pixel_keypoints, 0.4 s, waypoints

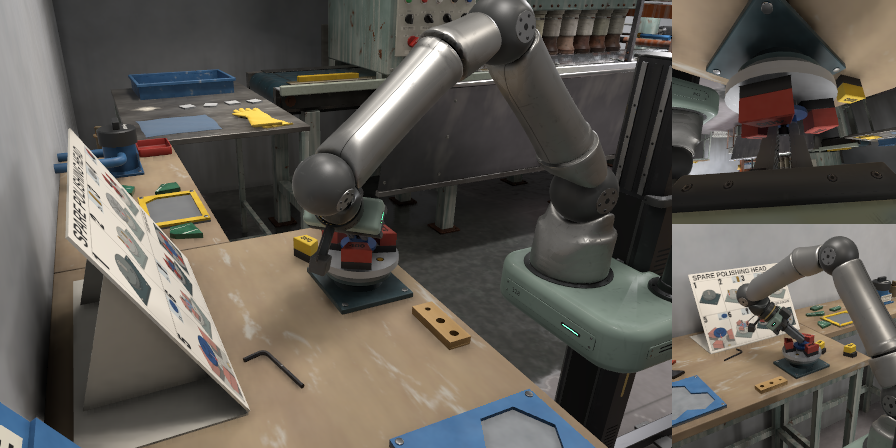R 36 12 866, 23 27 93, -95 -14 27, 12. Base. Camera 471, 1 -91 -41

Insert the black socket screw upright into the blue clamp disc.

R505475501533512498509507502 B500500500
